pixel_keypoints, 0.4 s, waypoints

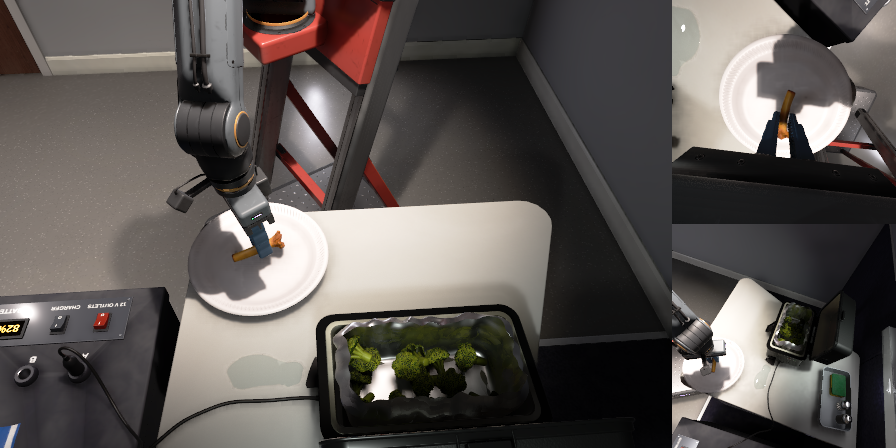R -130 36 868, 11 59 80, -52 -65 55, 17. Camera 728, 0 -64 -76

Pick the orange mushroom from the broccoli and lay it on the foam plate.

R408472511429544512421526508
